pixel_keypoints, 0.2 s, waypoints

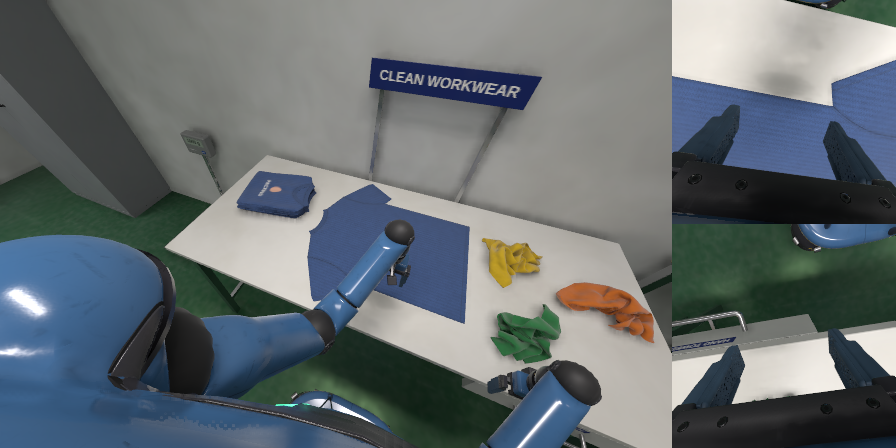R 482 470 645, 0 67 74, -93 -28 25, 94. L 166 175 784, 0 67 74, -93 -28 25, 94. Base. Head 22 48. Camera 1681, 0 -67 -75

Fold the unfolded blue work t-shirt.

R704747498698771499652742498 L556547496533569497567586497 B508520500
